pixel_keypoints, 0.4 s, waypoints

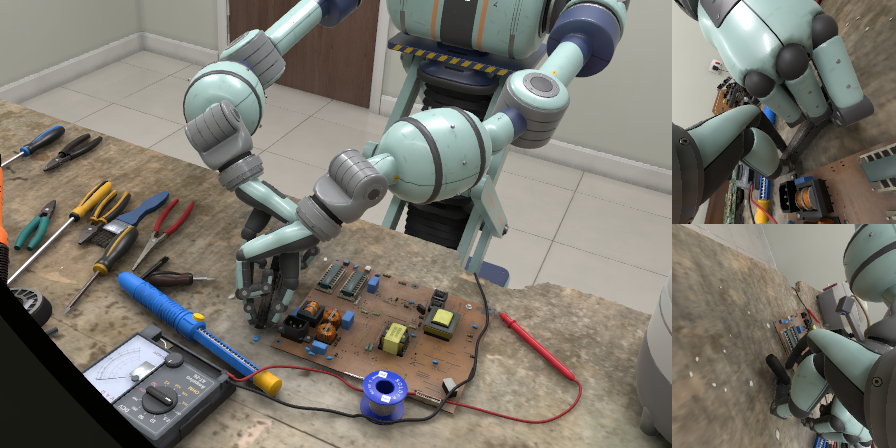R -85 70 1009, -11 99 12, 99 12 -4, 16, tips 17 24 107, 17 68 108, 7 43 68, -10 42 60. L -99 120 930, -12 99 7, 99 13 -7, 3, tips 16 -33 124, 16 -57 126, 7 -44 66, -10 -41 59. Camera 1403, 7 -83 -56

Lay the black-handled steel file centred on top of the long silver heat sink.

R450443500427565500454569500t499500499i500502500m500501506r500499505 L435501500431636500419634500t501497499i501503498m500500501r500500501
